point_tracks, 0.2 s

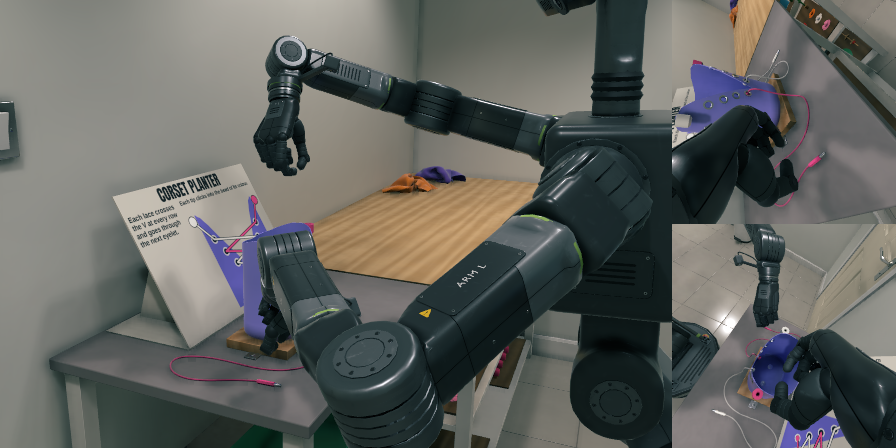R -70 -91 1159, 28 91 31, -42 40 -81, 5, tips 18 32 107, 18 62 108, 6 43 74, -9 40 66, -21 39 60. L -98 192 990, -41 84 36, -32 23 -92, 9, tips 17 -30 106, 18 -64 108, 6 -44 74, -10 -40 66, -22 -39 60. Base. Camera 500, 1 -97 -25
0: (276.7, 109.9, 1.121)
1: (299.8, 170.8, 1.169)
2: (293.3, 175.5, 1.148)
3: (0.018, 0.032, 0.107)
4: (0.018, 0.062, 0.108)
5: (0.006, 0.043, 0.074)
6: (-0.009, 0.040, 0.066)
7: (-0.021, 0.039, 0.060)
10: (302.9, 284.1, 0.947)
11: (268.8, 349.5, 0.976)
12: (276.4, 341.9, 1.003)
13: (0.017, -0.030, 0.106)
14: (0.018, -0.064, 0.108)
15: (0.006, -0.044, 0.074)
16: (-0.010, -0.040, 0.066)
17: (-0.022, -0.039, 0.060)
base: (0.000, 0.000, 0.000)

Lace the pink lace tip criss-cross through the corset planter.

0: (276.7, 109.9, 1.121)
1: (299.9, 170.8, 1.169)
2: (293.3, 175.5, 1.148)
7: (-0.022, 0.040, 0.060)
10: (308.4, 296.7, 0.948)
11: (268.9, 358.1, 0.979)
12: (276.5, 350.3, 1.006)
14: (0.017, -0.064, 0.108)
15: (0.006, -0.043, 0.074)
16: (-0.011, -0.040, 0.066)
17: (-0.020, -0.039, 0.060)
